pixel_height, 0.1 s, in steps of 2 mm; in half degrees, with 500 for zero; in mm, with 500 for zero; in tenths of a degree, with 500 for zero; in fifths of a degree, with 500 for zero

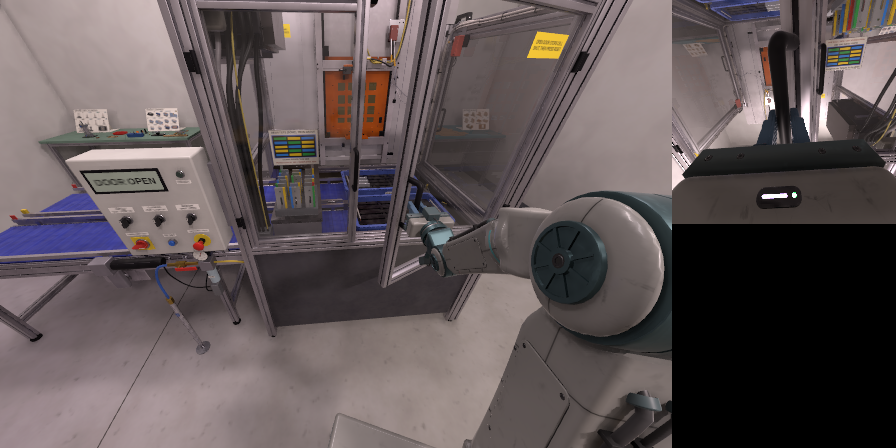R 237 345 577, -7 -1 100, -100 0 -7, 18. Base. Head 16 35. Camera 1615, 0 58 81, 100 0 0

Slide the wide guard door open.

R430214634500504500483 B500500500 E500500
